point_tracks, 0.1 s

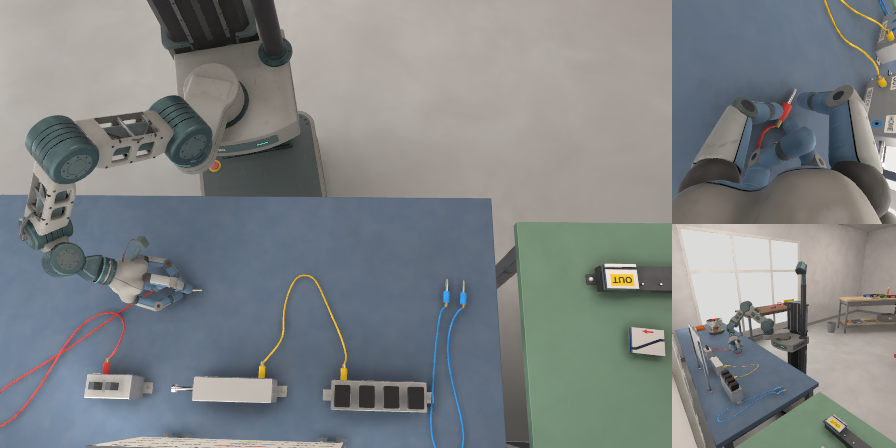R -373 155 1310, 74 31 60, -13 94 -32, 7, tips 0 -15 157, 37 0 157, 0 11 156, 24 0 99. Base. Camera 1292, -5 -30 -95
0: (127.5, 276.0, 1.238)
1: (177.9, 283.0, 1.315)
2: (175.3, 294.4, 1.306)
3: (0.000, -0.015, 0.157)
4: (0.037, 0.000, 0.157)
5: (0.000, 0.011, 0.156)
6: (0.024, 0.000, 0.099)
base: (0.000, 0.000, 0.000)

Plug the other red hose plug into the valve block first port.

0: (131.0, 272.2, 1.248)
1: (181.0, 285.1, 1.314)
2: (178.1, 293.2, 1.309)
3: (0.000, -0.013, 0.157)
4: (0.036, 0.000, 0.157)
5: (0.000, 0.005, 0.153)
